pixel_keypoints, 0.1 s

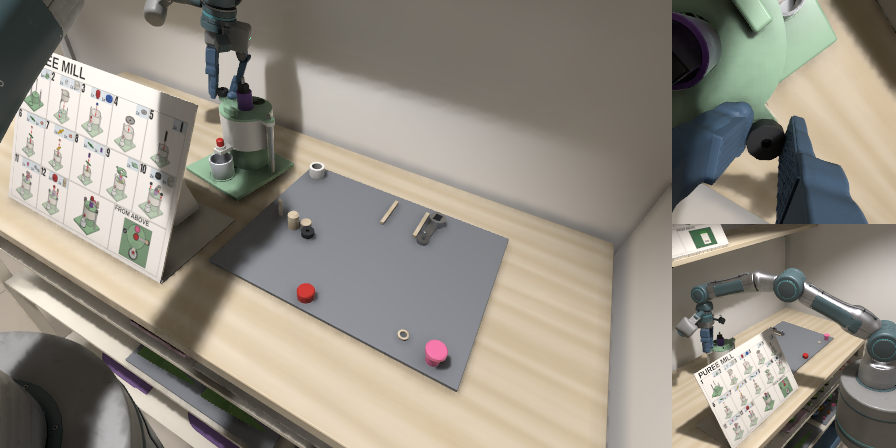R -259 -289 864, -23 72 66, -97 -16 -16, 23. Base. Camera 546, 6 -73 -68

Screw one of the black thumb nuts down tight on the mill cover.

R383217498389304500377295515 B500500500
